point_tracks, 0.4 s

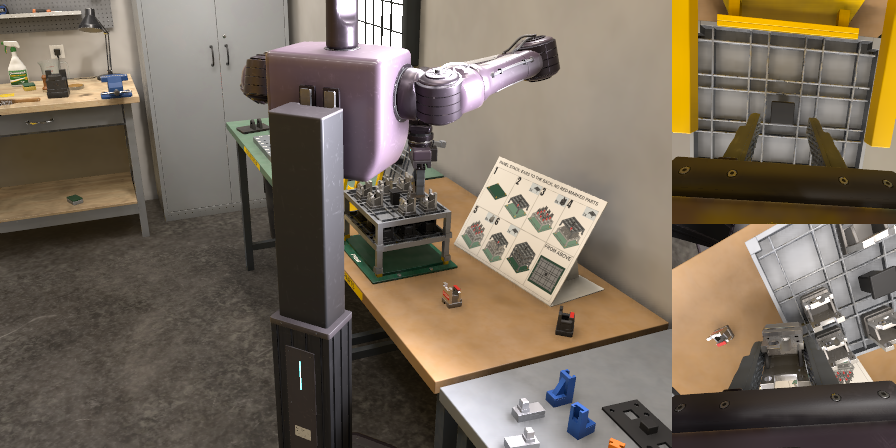R 224 -99 1795, 2 91 41, -1 -41 91, 41. L 156 -235 2291, 83 31 47, -34 -38 86, 50. Base. Camera 906, -2 -91 -41
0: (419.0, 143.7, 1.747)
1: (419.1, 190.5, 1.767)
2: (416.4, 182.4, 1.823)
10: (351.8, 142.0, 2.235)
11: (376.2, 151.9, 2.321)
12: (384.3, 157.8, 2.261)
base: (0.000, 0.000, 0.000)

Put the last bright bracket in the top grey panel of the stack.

0: (388.9, 149.7, 1.782)
1: (390.7, 194.2, 1.812)
2: (385.5, 188.8, 1.850)
10: (351.5, 142.0, 2.236)
11: (375.9, 151.8, 2.322)
12: (384.0, 157.7, 2.262)
